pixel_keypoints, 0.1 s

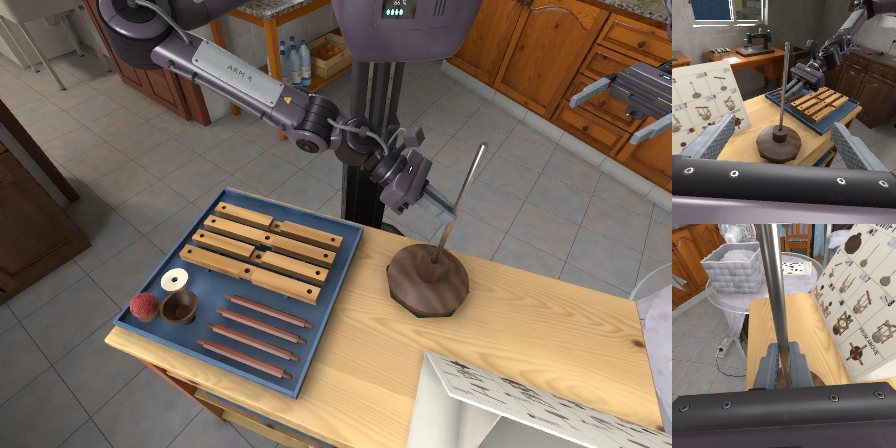R 201 -19 610, 80 58 12, -42 70 -58, 11. L 469 -185 588, -88 48 -7, -43 -70 57, 110. Base. Camera 690, 1 -64 -77

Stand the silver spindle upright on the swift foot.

R558425507611480501608490512 L824293500 B500500500
